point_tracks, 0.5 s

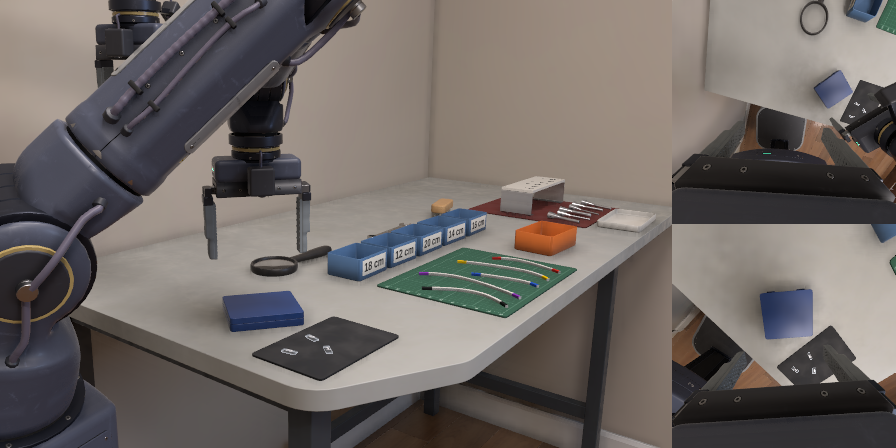R -105 30 911, -1 97 25, 96 -6 28, 110. L -277 -157 959, -1 97 23, 90 11 -43, 110. Camera 358, 1 -97 -23
0: (255.2, 156.6, 0.881)
1: (208.4, 248.4, 0.894)
2: (303.9, 241.5, 0.929)
10: (135.2, 24.1, 0.932)
11: (176.4, 114.0, 0.931)
12: (105.6, 110.3, 0.987)

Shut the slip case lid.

0: (248.0, 133.2, 0.861)
1: (200.0, 227.5, 0.873)
2: (298.0, 221.5, 0.908)
10: (135.1, 24.4, 0.932)
11: (176.4, 114.2, 0.931)
12: (105.6, 110.5, 0.987)
